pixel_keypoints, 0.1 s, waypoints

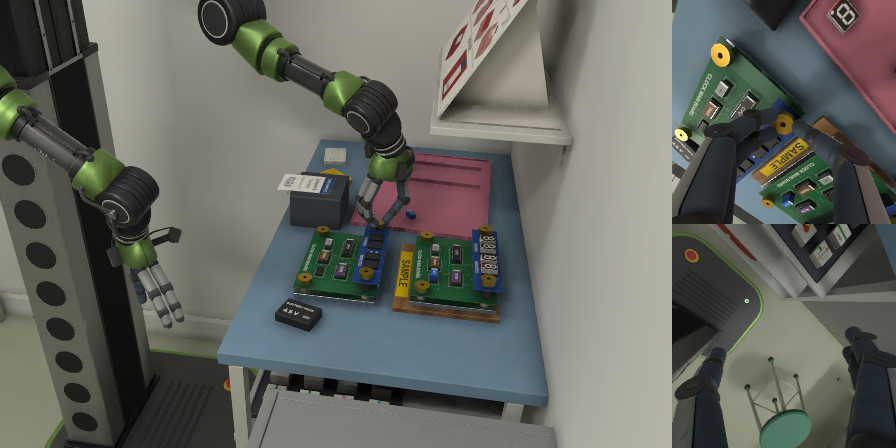R -326 149 1154, 22 91 34, 60 15 -79, 126, tips 0 -75 146, 12 74 147, -12 74 147. L 85 -11 1254, -17 88 44, 88 -6 46, 15, tips 0 17 145, 12 -15 146, -12 -14 145. Base. Camera 1503, 2 -86 -51

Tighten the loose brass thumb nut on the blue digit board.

R299532500i500500500m500500500 L555412486547493490537488507t500491496i500507498m500502500 B500500500
